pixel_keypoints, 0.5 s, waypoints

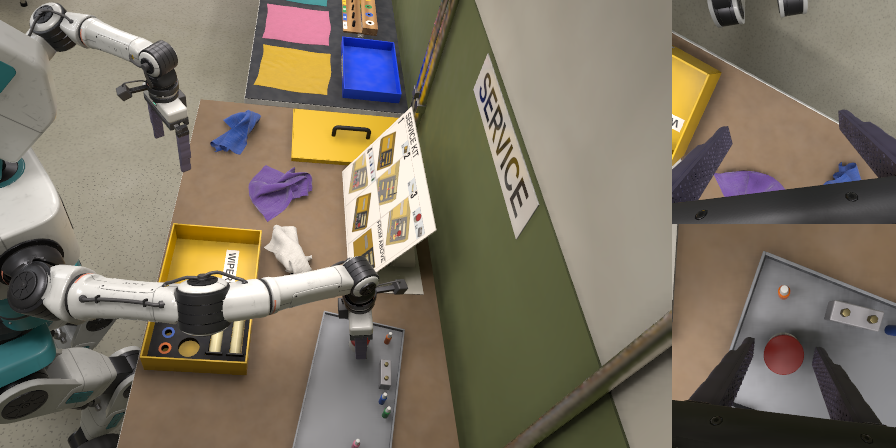R 55 262 1218, 4 63 78, 3 78 -63, 70. L -407 -185 1317, -13 63 77, -61 -66 44, 128. Base. Camera 1131, 13 -63 -77

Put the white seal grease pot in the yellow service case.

R522630500522648495524691504 L331330500 B500500500
